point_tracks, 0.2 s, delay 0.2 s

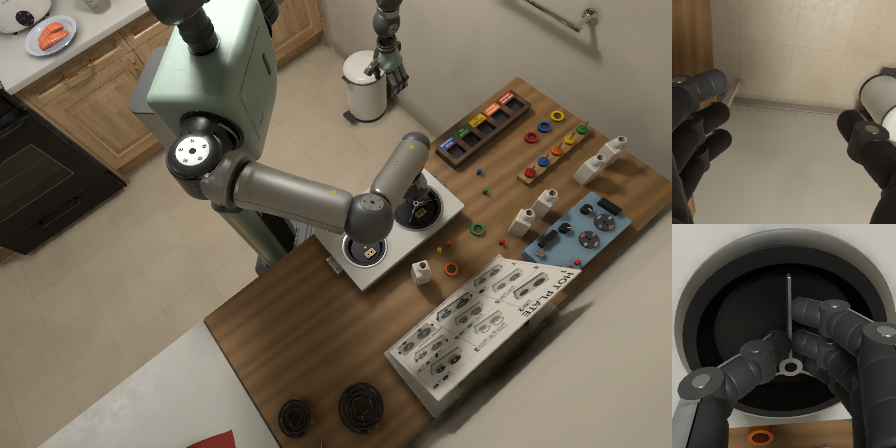R 234 -77 1220, 18 35 92, 74 -66 11, 0, tips 0 -4 144, 23 12 146, 0 11 146, -23 22 148. L 171 -471 1299, 13 39 91, -65 -66 38, 73, tips 0 46 145, 23 -45 147, 0 -45 147, -23 -45 147. Base. Camera 1204, -13 -39 -91
0: (409.2, 181.0, 1.110)
1: (407.3, 200.4, 1.219)
2: (411.8, 196.2, 1.221)
3: (0.000, -0.004, 0.144)
4: (0.023, 0.012, 0.146)
5: (0.000, 0.011, 0.146)
6: (-0.023, 0.022, 0.148)
10: (385.9, 53.3, 1.189)
11: (376.7, 74.4, 1.316)
12: (396.3, 89.1, 1.281)
13: (0.000, 0.046, 0.145)
14: (0.023, -0.045, 0.147)
15: (0.000, -0.045, 0.147)
16: (-0.023, -0.045, 0.147)
base: (0.000, 0.000, 0.000)

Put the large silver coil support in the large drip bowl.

0: (409.4, 182.8, 1.121)
1: (407.2, 202.0, 1.230)
2: (411.7, 197.9, 1.232)
3: (0.000, 0.002, 0.141)
4: (0.023, 0.008, 0.145)
5: (0.000, 0.007, 0.145)
6: (-0.023, 0.019, 0.147)
10: (385.9, 53.4, 1.189)
11: (376.6, 74.4, 1.316)
12: (396.3, 89.3, 1.280)
13: (0.000, 0.047, 0.145)
